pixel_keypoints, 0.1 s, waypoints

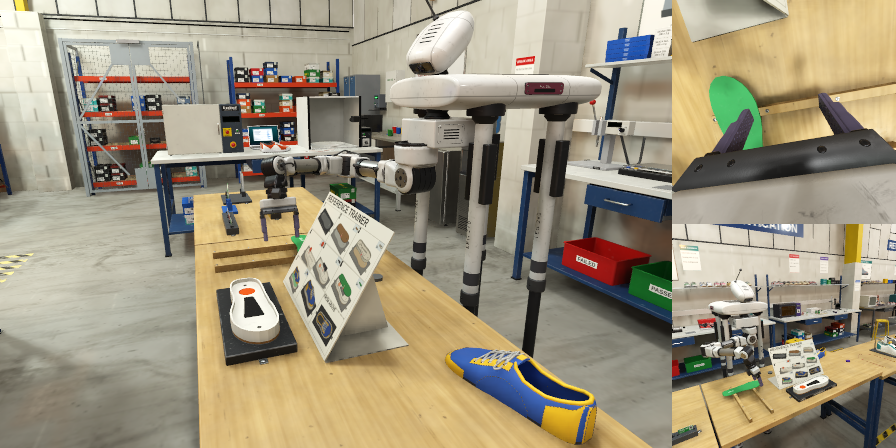R -175 38 1350, 11 99 2, -94 11 -33, 92. Base. Camera 513, -1 -96 -28

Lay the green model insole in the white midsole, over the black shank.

R450455553471504551439510552 B500500500
